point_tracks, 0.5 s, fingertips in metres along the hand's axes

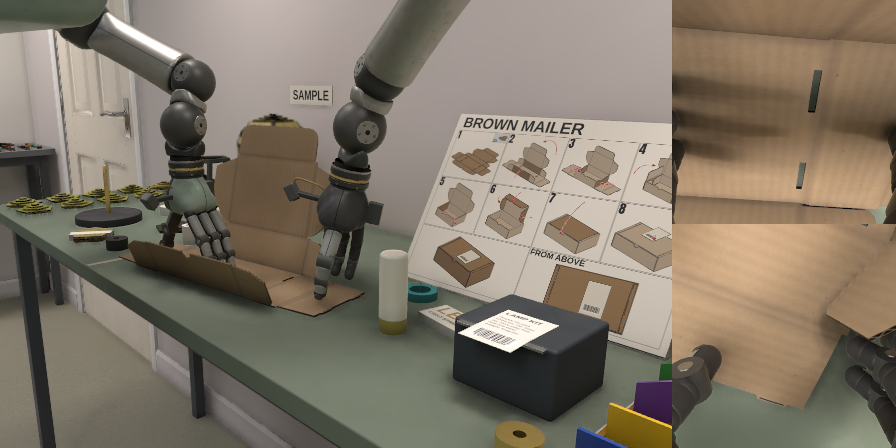R -10 81 926, -19 94 30, 23 -25 94, 80, tips 0 -50 145, 23 49 146, 0 48 147, -23 48 147. L -255 60 1068, 1 97 23, -79 -13 60, 126, tips 0 77 144, 23 -74 146, 0 -74 146, -23 -74 147. Base. Camera 322, 0 -97 -23
0: (343.5, 201.7, 0.891)
1: (320.2, 286.8, 0.879)
2: (335.8, 265.2, 0.973)
3 thumb: (0.000, -0.050, 0.145)
4 index: (0.023, 0.049, 0.146)
5 middle: (0.000, 0.048, 0.147)
6 ring: (-0.023, 0.048, 0.147)
10: (187.1, 190.1, 1.041)
11: (166.2, 250.1, 1.112)
12: (219.3, 263.8, 1.024)
13 thumb: (0.000, 0.077, 0.144)
14 index: (0.023, -0.074, 0.146)
15 middle: (0.000, -0.074, 0.146)
16 ring: (-0.023, -0.074, 0.147)
base: (0.000, 0.000, 0.000)

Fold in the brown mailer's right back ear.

0: (308.4, 193.2, 0.897)
1: (314.1, 280.6, 0.887)
2: (300.0, 256.7, 0.980)
3 thumb: (0.000, -0.051, 0.145)
4 index: (0.023, 0.048, 0.147)
10: (187.5, 196.6, 1.043)
11: (166.6, 255.5, 1.113)
12: (217.2, 270.4, 1.031)
13 thumb: (0.000, 0.074, 0.145)
14 index: (0.023, -0.073, 0.147)
15 middle: (0.000, -0.073, 0.147)
